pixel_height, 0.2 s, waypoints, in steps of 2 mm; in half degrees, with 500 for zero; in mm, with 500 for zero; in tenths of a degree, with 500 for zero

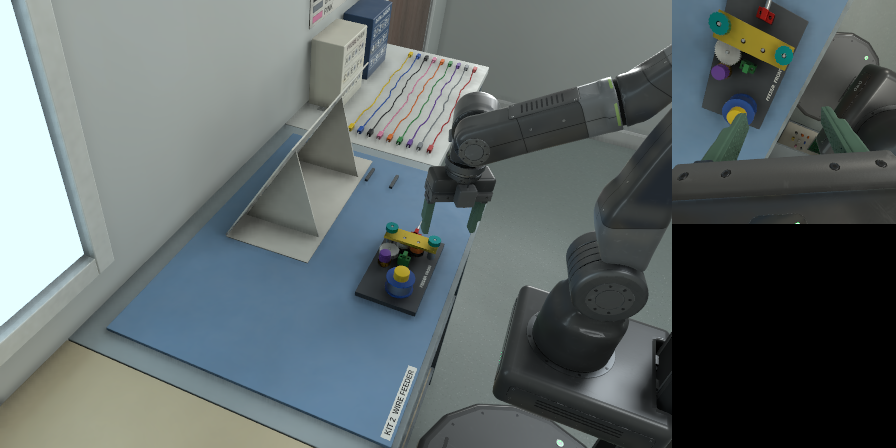R 259 678 823, -1 100 0, 99 1 12, 80. Base. Camera 1688, 4 64 77, 100 -7 0

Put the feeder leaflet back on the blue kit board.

done
